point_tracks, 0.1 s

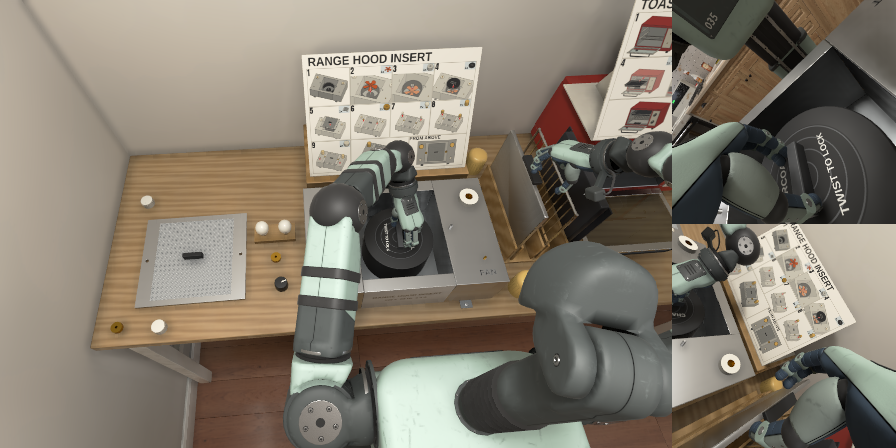R 429 -92 809, -2 48 88, -50 -77 41, 48, tips 12 9 105, 20 69 106, 5 70 105, -8 34 55. L 159 22 976, -1 49 87, -39 -81 45, 46, tips 17 -10 105, 17 -70 105, 5 -67 105, -8 -34 55. Base. Camera 975, 1 -49 -87
0: (580.4, 138.0, 0.703)
1: (559.5, 189.7, 0.795)
2: (535.6, 165.6, 0.822)
3: (0.012, 0.009, 0.105)
4: (0.020, 0.069, 0.106)
5: (0.005, 0.070, 0.105)
6: (-0.008, 0.034, 0.055)
10: (408.6, 206.1, 0.871)
11: (394.1, 221.0, 0.991)
12: (406.6, 243.2, 0.961)
13: (0.017, -0.010, 0.105)
14: (0.017, -0.070, 0.105)
15: (0.005, -0.067, 0.105)
16: (-0.008, -0.034, 0.055)
base: (0.000, 0.000, 0.000)

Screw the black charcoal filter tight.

0: (580.4, 138.1, 0.703)
1: (559.6, 189.8, 0.794)
2: (535.5, 165.6, 0.822)
3: (0.013, 0.009, 0.105)
4: (0.019, 0.070, 0.106)
5: (0.005, 0.069, 0.105)
10: (408.0, 206.8, 0.871)
11: (394.0, 224.9, 0.986)
12: (405.5, 240.3, 0.966)
13: (0.014, -0.022, 0.103)
14: (0.019, -0.064, 0.106)
15: (0.005, -0.063, 0.104)
16: (-0.008, -0.034, 0.053)
